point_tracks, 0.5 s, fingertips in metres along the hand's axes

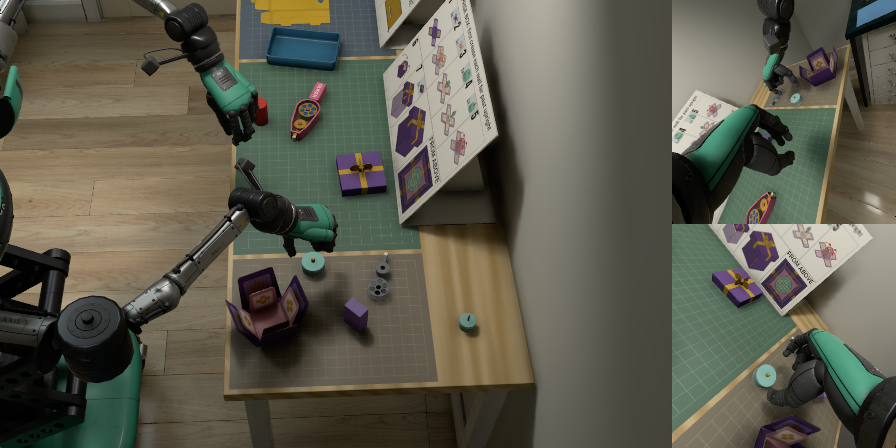R -45 37 1537, -1 58 82, 92 -32 23, 40, tips 15 9 125, 15 84 125, 6 44 74, -10 40 66, -21 39 60. L -193 -171 1585, 6 63 77, -69 -54 49, 14, tips 15 -32 124, 23 -62 126, 6 -61 125, -10 -40 66, -21 -39 60. Base. Camera 2154, 1 -58 -81
0: (309.7, 203.9, 1.439)
1: (295.5, 248.3, 1.530)
2: (325.7, 237.8, 1.544)
3 thumb: (0.015, 0.009, 0.125)
4 index: (0.015, 0.084, 0.125)
5 middle: (0.006, 0.044, 0.074)
6 ring: (-0.010, 0.040, 0.066)
7 little: (-0.021, 0.039, 0.060)
10: (222.3, 84.3, 1.493)
11: (227.0, 128.2, 1.594)
12: (238.3, 137.0, 1.577)
13 thumb: (0.015, -0.032, 0.124)
14 index: (0.023, -0.062, 0.126)
15 middle: (0.006, -0.061, 0.125)
16 ring: (-0.010, -0.040, 0.066)
17 little: (-0.021, -0.039, 0.060)
base: (0.000, 0.000, 0.000)

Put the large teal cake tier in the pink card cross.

0: (310.9, 218.8, 1.476)
1: (297.0, 261.2, 1.568)
2: (326.5, 250.9, 1.581)
5 middle: (0.007, 0.044, 0.074)
6 ring: (-0.010, 0.040, 0.067)
10: (222.2, 84.3, 1.493)
11: (226.9, 128.2, 1.594)
12: (238.3, 137.0, 1.577)
